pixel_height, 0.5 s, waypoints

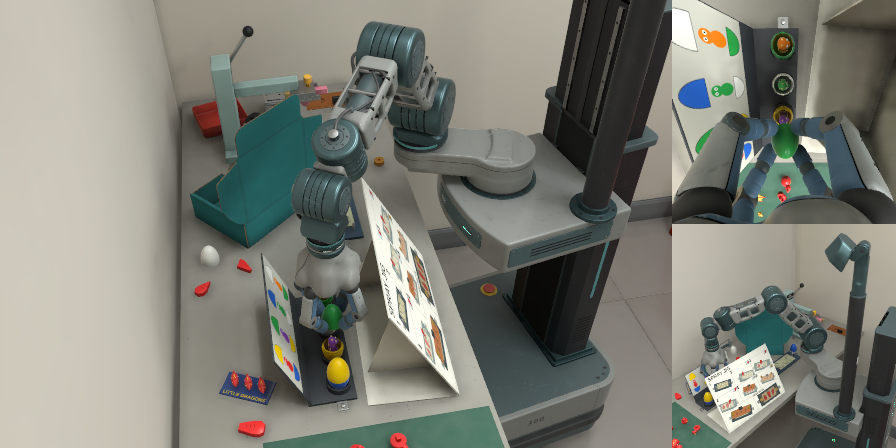R -48 905 773, 0 100 0, 81 0 -59, 31, tips 0 -23 157, 25 0 157, 0 27 157, -25 0 157. Base. Camera 1026, -3 67 74, 100 4 0

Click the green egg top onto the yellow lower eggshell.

R330327084500500500485t500511495i482500492m500483492r518500492
